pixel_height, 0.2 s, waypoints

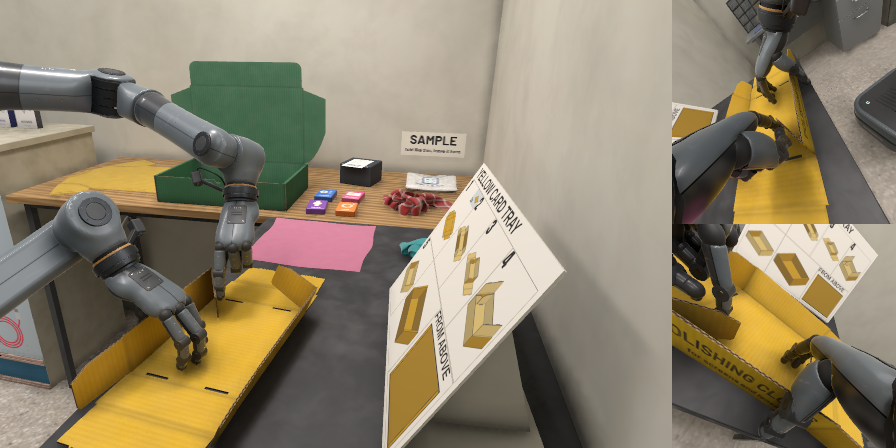R -255 425 594, -2 100 1, 95 2 -32, 88, tips 17 -5 124, 28 97 125, 6 101 123, -17 92 121. L -191 394 769, -1 99 13, -5 -13 99, 0, tips 36 -77 95, 30 -110 121, 6 -40 65, -13 -37 59. Base. Camera 444, 0 35 93, 100 -1 0

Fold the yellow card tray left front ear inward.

R168347011500500504499t500500500i500499500m500496501r500500500 L234273050500499500500t500500500i500499499m500500500r500500500 B500500500
